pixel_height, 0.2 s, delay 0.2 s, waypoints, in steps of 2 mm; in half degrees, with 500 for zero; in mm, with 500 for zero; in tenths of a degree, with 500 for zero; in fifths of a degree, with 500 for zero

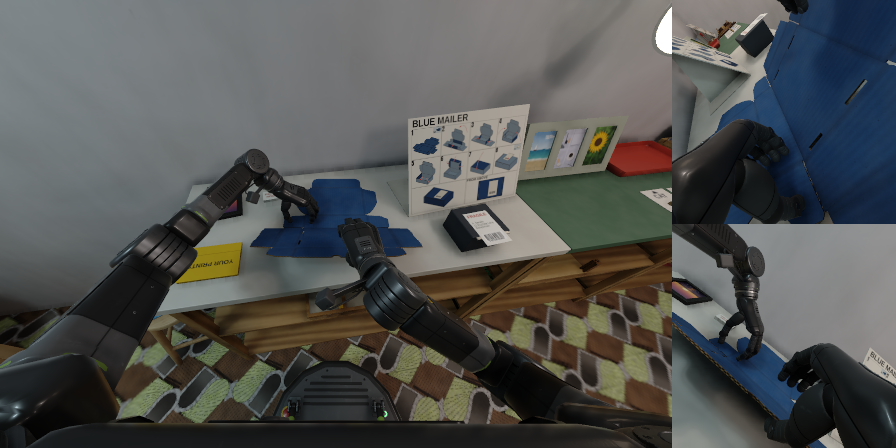R 27 453 310, -12 87 48, -22 -49 84, 47, tips 15 15 124, 21 77 126, 4 77 125, -12 77 122, -28 79 109. L -115 547 478, 1 100 -4, -100 1 -1, 52, tips 15 -13 125, 20 -80 126, 4 -80 125, -12 -81 122, -28 -83 109. Base. Head 0 48. Camera 1385, 0 77 64, 100 0 0

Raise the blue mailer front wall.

R346223486493508498497t500504500i499501500r500500500l500500500 L299221414499499501501t501497500i501500500m500493502r500499500l500499500 B500501500 E505495
